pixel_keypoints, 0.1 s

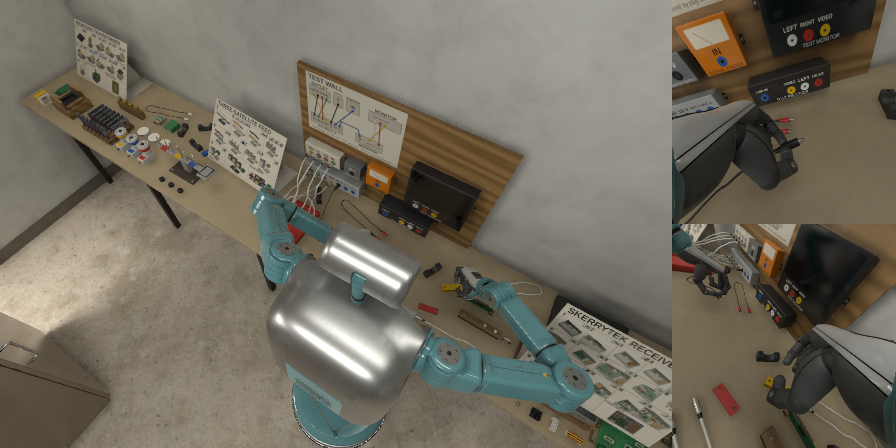R 418 216 1331, -26 51 82, 3 -84 54, 10, tips 18 29 106, 18 65 108, 6 43 74. L 140 101 1531, 40 62 67, -37 78 -50, 0, tips 18 -35 106, 19 -56 108, 6 -45 63. Base. Camera 1418, 1 -54 -84

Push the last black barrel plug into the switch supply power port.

R637570500619595502618587498t500500500i500500500m500500500 L514492499525521502525511506t502484491i503514491m500500500
